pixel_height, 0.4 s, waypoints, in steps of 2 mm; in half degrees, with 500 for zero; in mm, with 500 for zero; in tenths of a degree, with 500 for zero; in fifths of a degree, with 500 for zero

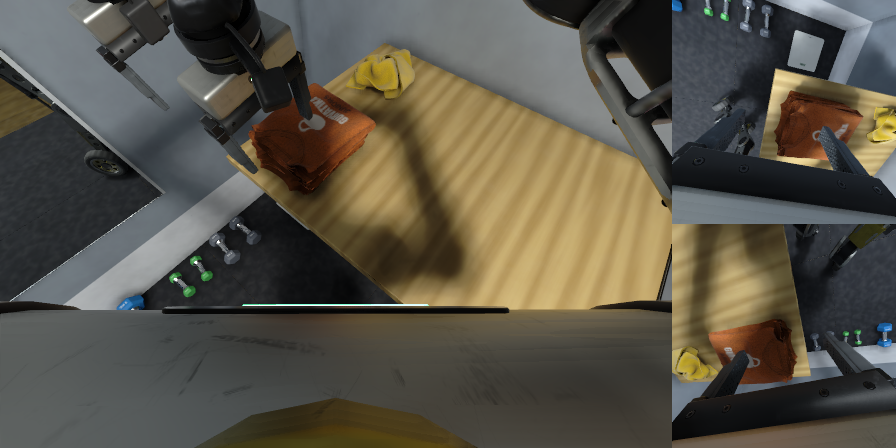R -83 246 258, 11 99 13, -65 17 -74, 104. L -248 246 387, 12 98 13, 65 -18 74, 103. Base. Head 0 64. Camera 1325, 0 90 44, 100 0 0

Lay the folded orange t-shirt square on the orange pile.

R276135548500500499506 L166070548500500500507 B500500500
